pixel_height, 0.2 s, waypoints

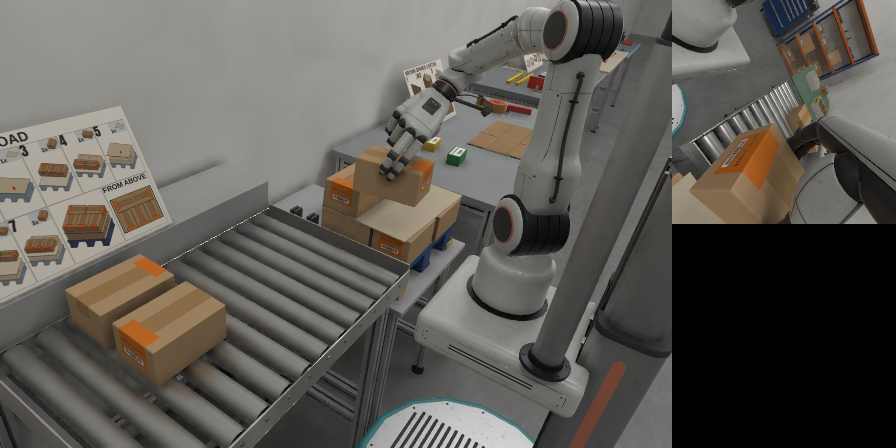R 206 499 1175, -38 91 20, -46 0 -89, 111, tips 22 1 177, 34 134 178, 9 134 178, -14 60 80, -31 59 72. Base. Camera 816, 5 51 86, 100 -9 0

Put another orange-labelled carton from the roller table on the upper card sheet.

R404161302502508498486t501534499i499484501m500483499r500500500l501500501 B500500500
